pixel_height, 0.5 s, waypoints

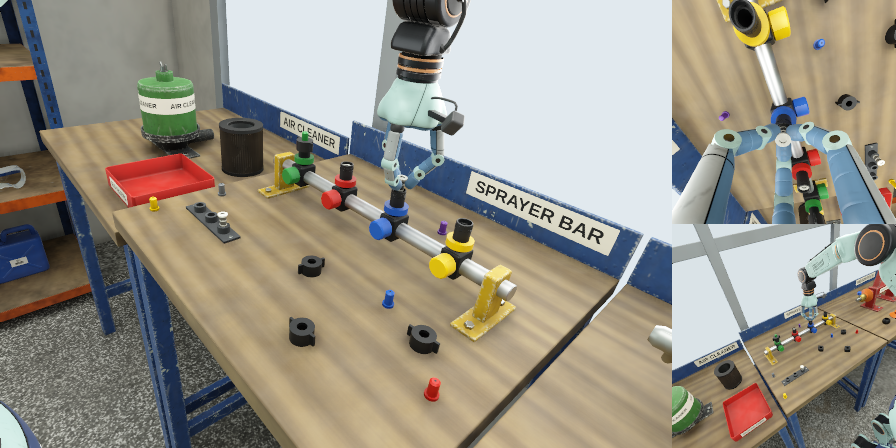R 118 254 588, 0 100 0, -99 0 10, 7, tips 0 -13 145, 10 6 144, -9 5 144. Base. Camera 395, 4 50 87, 100 -8 0

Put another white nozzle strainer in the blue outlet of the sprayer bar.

R399182137500500500493t500502499i497498498m502499499 B500500500
